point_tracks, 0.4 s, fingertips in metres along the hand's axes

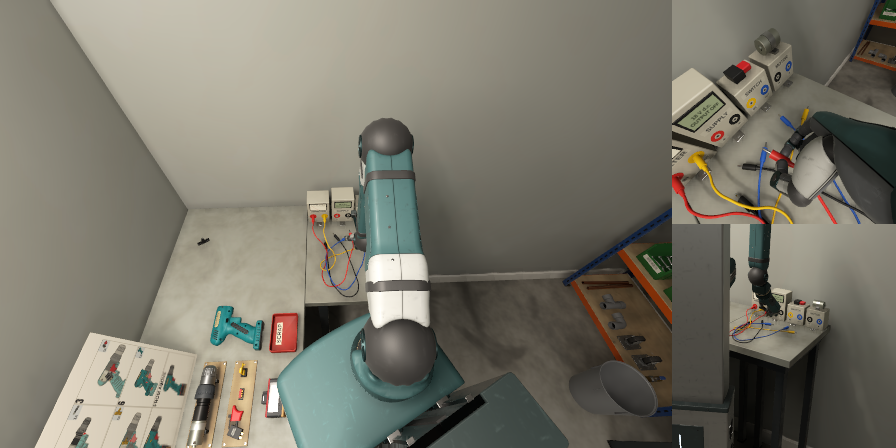R 54 55 1048, -61 9 79, 79 5 61, 0, tips 17 36 106, 19 56 108, 6 45 62. Base. Camera 950, 0 -60 -80
0: (371.9, 235.6, 0.953)
1: (347.2, 237.4, 1.041)
2: (351.3, 237.5, 1.054)
3 thumb: (0.017, 0.036, 0.106)
4 index: (0.019, 0.056, 0.108)
5 middle: (0.006, 0.045, 0.062)
base: (0.000, 0.000, 0.000)

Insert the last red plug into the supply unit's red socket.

0: (356.6, 223.5, 1.011)
1: (334.0, 224.9, 1.098)
2: (337.9, 226.6, 1.110)
3 thumb: (0.020, 0.057, 0.092)
4 index: (0.024, 0.035, 0.092)
